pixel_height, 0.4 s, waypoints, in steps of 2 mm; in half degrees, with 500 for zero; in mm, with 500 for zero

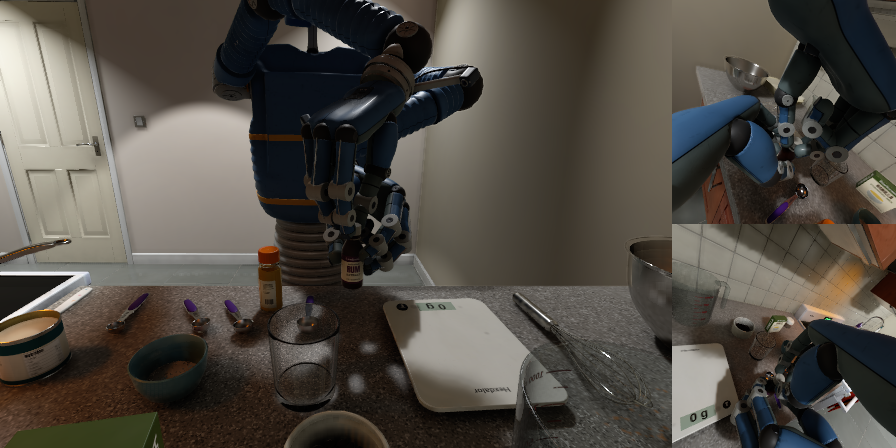R 23 144 490, -7 99 -8, -68 -11 -72, 9, tips 25 54 197, 42 96 200, 11 82 197, -18 66 94. L 33 202 492, -28 55 -79, -94 0 34, 26, tips 27 -46 198, 42 -98 199, 11 -99 199, -18 -68 91. Camera 1214, 0 30 95, 100 -1 0

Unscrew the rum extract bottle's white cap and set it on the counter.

R348218535500487500491t503510498i498491498m500499500r500502497 L355253506500504500485t503467489i497516494m499518492r500501500
